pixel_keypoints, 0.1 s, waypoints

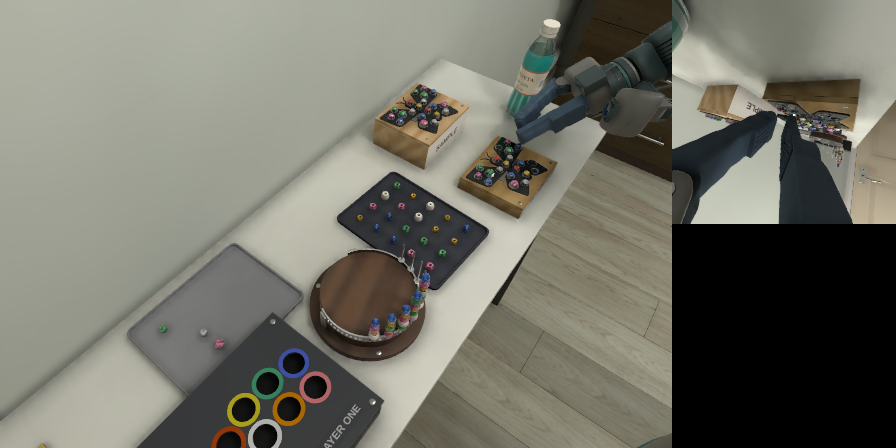R 318 -155 771, -84 47 29, 22 76 -61, 11. Base. Camera 565, 0 -63 -78

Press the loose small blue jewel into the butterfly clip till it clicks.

R752308508679357507688375507 B500499500
